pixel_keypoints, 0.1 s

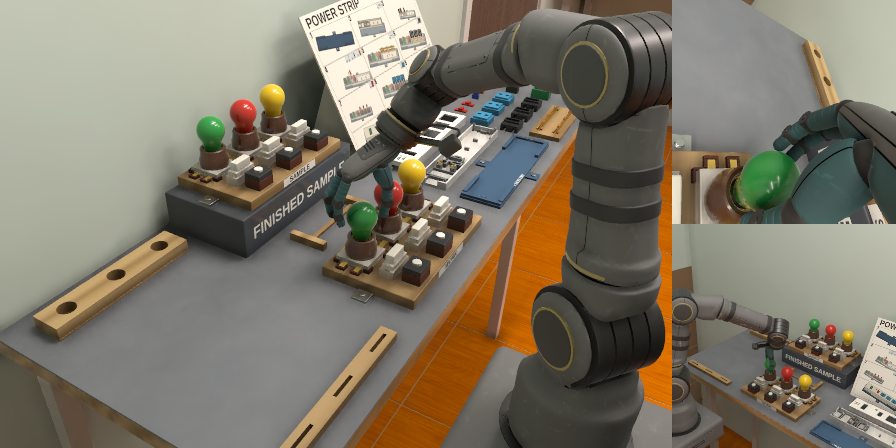R 36 -15 907, 0 84 55, -97 15 -22, 53, tips 12 6 104, 20 72 106, 5 72 106. Base. Camera 578, 0 -84 -54

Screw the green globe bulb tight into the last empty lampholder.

R528369500542468518508501481t500500500i500500500m500501500 B500500500
